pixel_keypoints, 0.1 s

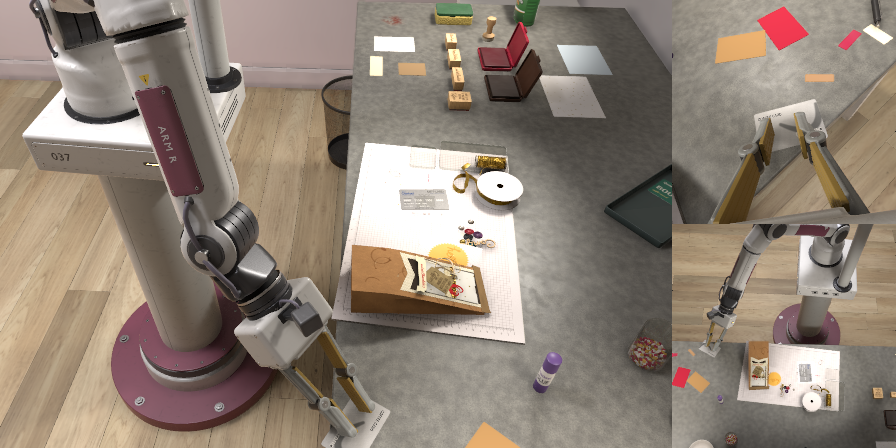R 19 236 711, 54 80 25, -58 58 -57, 28. Camera 1444, 0 -70 -71

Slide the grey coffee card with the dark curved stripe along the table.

R466662511525761497498798503
